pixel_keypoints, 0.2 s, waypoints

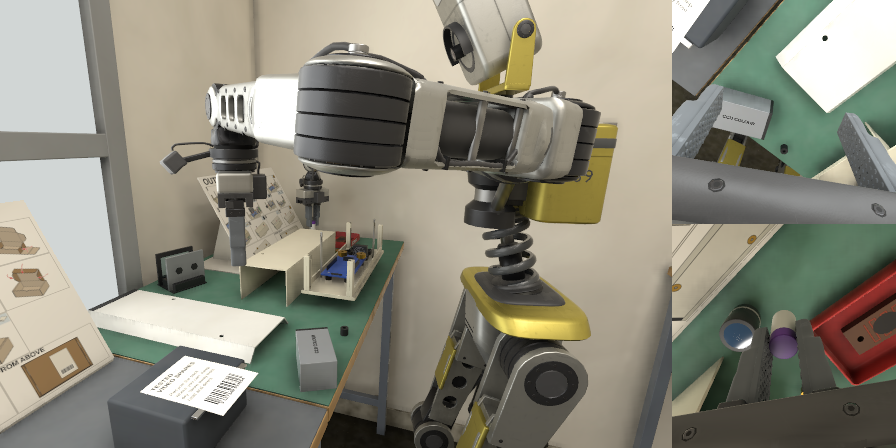R -83 -5 1243, -2 97 24, 73 -15 66, 20. L -152 36 552, -2 97 23, -25 -23 94, 92. Base. Camera 368, 2 -97 -23

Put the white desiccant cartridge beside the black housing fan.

R480428471476482473483480468 B500500500
